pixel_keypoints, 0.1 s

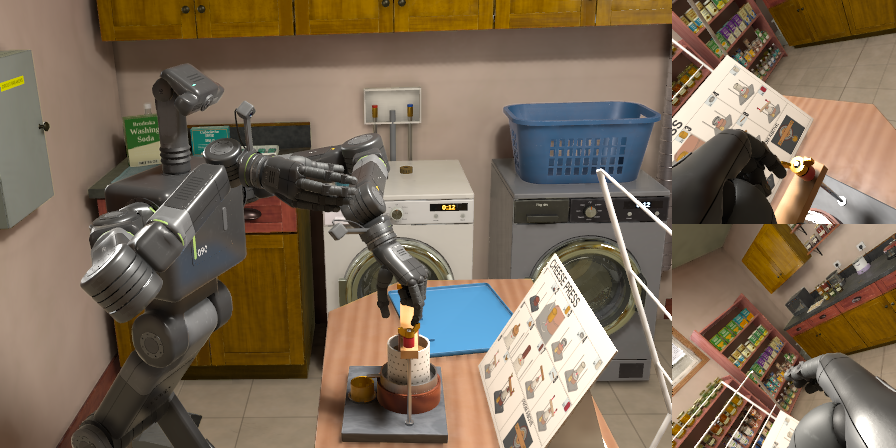R 13 -81 1322, 98 6 19, 17 28 -95, 96, tips 15 -12 123, 21 106 124, 4 106 125, -13 107 122, -28 104 102. L 121 173 1458, -1 96 27, -78 -18 59, 32, tips 15 -15 124, 14 -78 125, 7 -44 74, -10 -40 66, -21 -39 60. Base. Camera 874, -3 -95 -32

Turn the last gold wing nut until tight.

R437420500500417500513439500 L568547494555632496579644493t500500500i499496500m500500500r500500499l500500500 B500500500
